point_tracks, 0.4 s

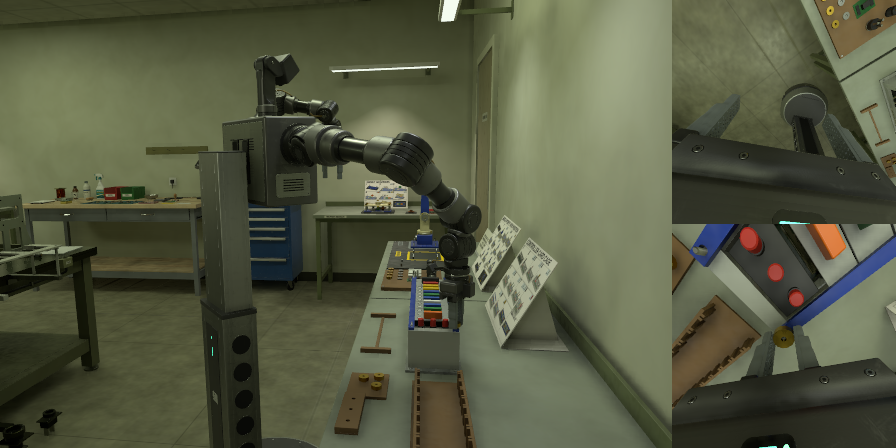R 320 261 1376, 2 99 15, 60 -13 79, 26. L -16 -211 2277, 2 99 15, 54 11 -84, 110. Base. Camera 605, -2 -99 -15
0: (455.8, 277.4, 1.358)
1: (451.5, 323.7, 1.358)
2: (458.7, 318.9, 1.394)
10: (330.7, 147.5, 2.259)
11: (339.3, 175.6, 2.223)
12: (323.6, 174.5, 2.331)
base: (0.000, 0.000, 0.000)

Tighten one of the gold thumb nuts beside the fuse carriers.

0: (455.6, 277.1, 1.358)
1: (450.4, 324.3, 1.352)
2: (459.3, 317.8, 1.401)
10: (330.6, 147.5, 2.259)
11: (339.1, 175.6, 2.222)
12: (323.5, 174.5, 2.331)
